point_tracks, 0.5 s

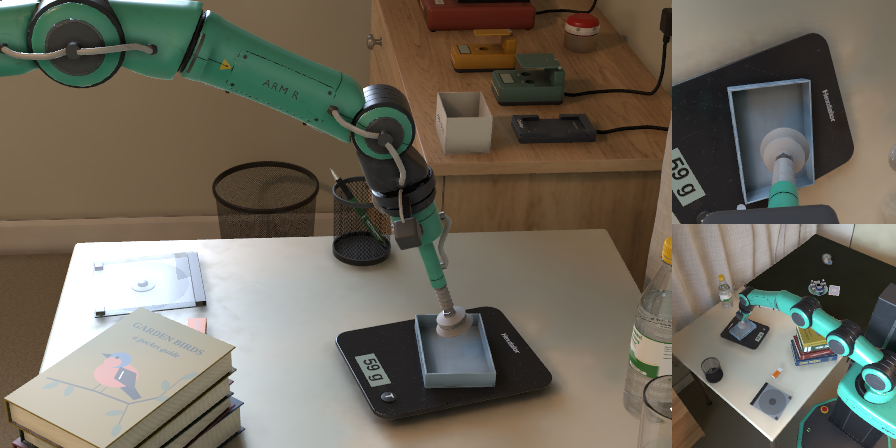R 138 118 1305, 33 82 46, 94 -31 -13, 40. Camera 806, 0 -87 -49
0: (422.9, 240.3, 1.249)
1: (428.5, 331.8, 1.309)
2: (477.8, 316.7, 1.301)

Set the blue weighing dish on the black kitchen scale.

0: (412.0, 178.6, 1.211)
1: (417.8, 275.8, 1.270)
2: (468.6, 260.1, 1.263)
